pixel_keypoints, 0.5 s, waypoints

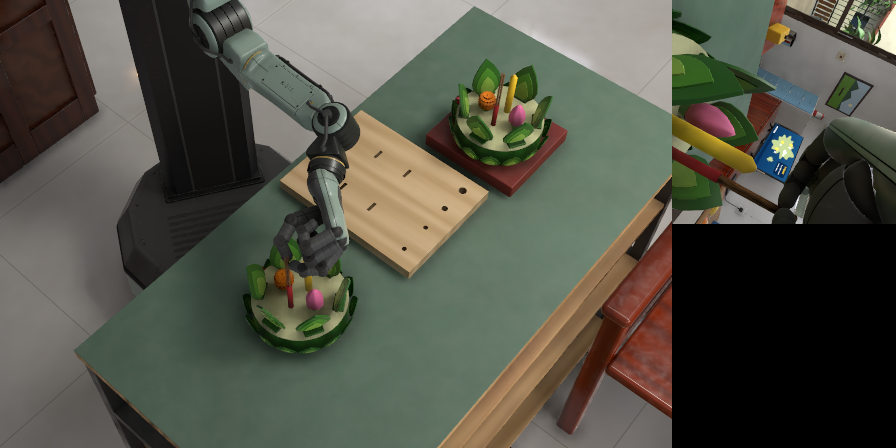R -83 68 1542, -73 66 -17, 66 62 -42, 0, tips 22 43 128, 25 64 131, 8 54 76, -14 51 67. Base. Camera 1480, -1 -58 -81

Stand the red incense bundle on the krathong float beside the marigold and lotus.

R502493504t500505497i501494497m500499501r500500500 B500500500
